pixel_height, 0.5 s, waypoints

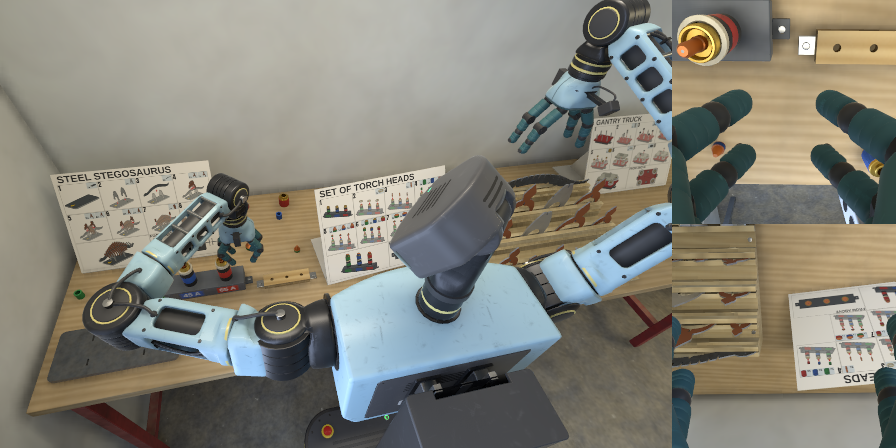R 453 390 614, 0 100 0, -98 0 -21, 112, tips 19 -66 131, 19 66 131, -19 66 131, -19 -66 131. L -210 740 563, -1 100 0, 98 1 22, 35, tips 19 25 131, 19 -26 131, -19 -26 131, -19 25 131. Base. Camera 922, 3 74 68, 100 -5 0

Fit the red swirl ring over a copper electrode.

R547138532500500500500 L319268154500500499500t500500500i500500500m500500501r500500500 B500500500
